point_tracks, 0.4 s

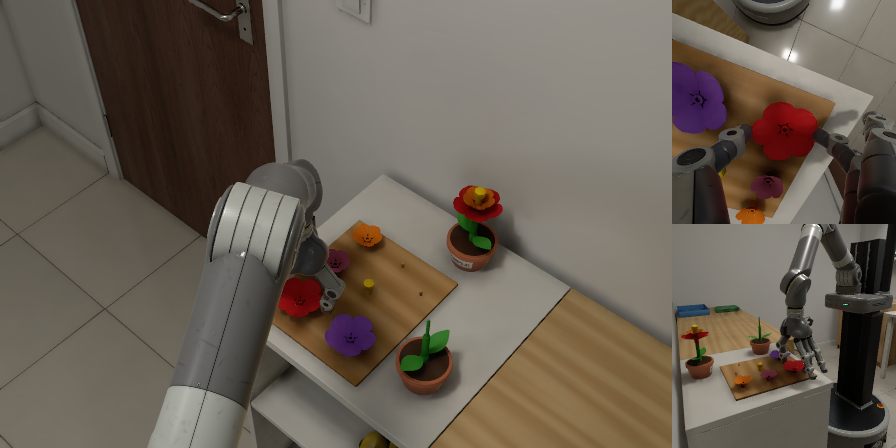R -66 129 1615, 2 67 75, -91 -29 28, 81, tips 0 -54 176, 30 107 170, 0 49 178, -30 103 173. Base. Camera 1337, -1 -67 -75
0: (295.7, 251.1, 1.526)
1: (323.8, 301.7, 1.601)
2: (274.6, 284.4, 1.629)
3: (0.000, -0.054, 0.176)
4: (0.030, 0.107, 0.170)
5: (0.000, 0.049, 0.178)
6: (-0.030, 0.103, 0.173)
base: (0.000, 0.000, 0.000)

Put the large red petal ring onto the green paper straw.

0: (296.0, 228.7, 1.478)
1: (321.2, 280.6, 1.555)
2: (277.7, 265.7, 1.579)
3: (0.000, -0.048, 0.175)
4: (0.030, 0.104, 0.172)
5: (0.000, 0.039, 0.177)
6: (-0.030, 0.094, 0.176)
